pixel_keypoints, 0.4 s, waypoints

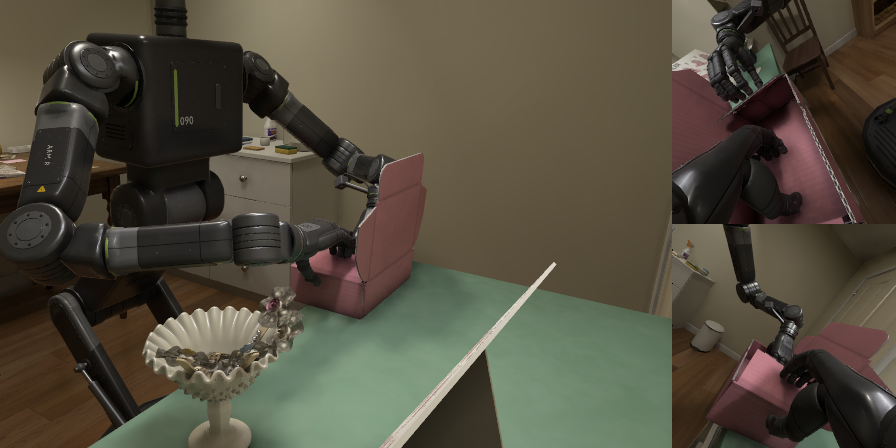R -18 74 941, 29 66 69, 49 -72 49, 55, tips 15 12 124, 22 82 125, 4 81 125, -12 82 122, -28 84 110. L 55 103 1091, -3 96 28, 36 -26 90, 59, tips 15 -11 124, 21 -84 125, 4 -86 125, -12 -88 121, -28 -90 109. Base. Camera 1209, 3 -96 -29

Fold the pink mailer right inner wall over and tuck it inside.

R483489544481591509504554528t500500500i499500501m500500500r500500500l500500500 L528495503531565506518586501t500504500i500497500m500499500r500500500l500500500 B500500500
